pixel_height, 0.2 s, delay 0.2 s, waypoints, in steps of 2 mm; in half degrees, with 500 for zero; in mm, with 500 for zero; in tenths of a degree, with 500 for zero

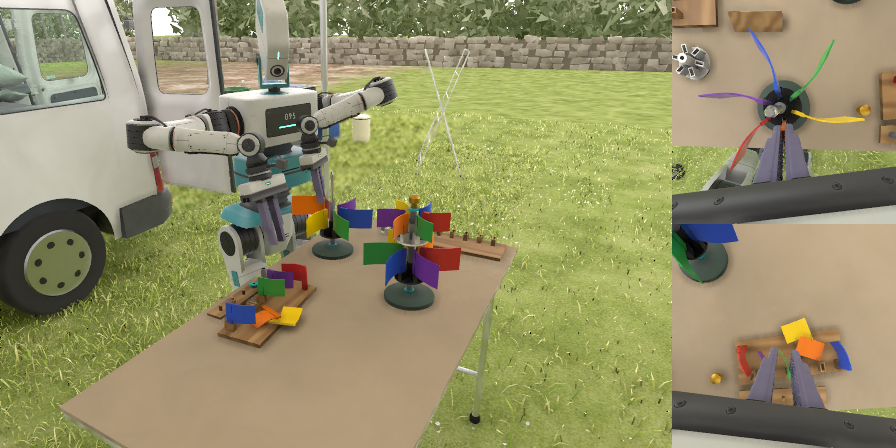R -164 529 1192, 23 96 -19, -64 0 -77, 20. L -55 554 1584, 17 98 -6, -35 1 -94, 5. Base. Camera 1527, 0 38 93, 100 1 0

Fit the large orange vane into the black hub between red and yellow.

R276238499 L322198487500499499495 B500500500
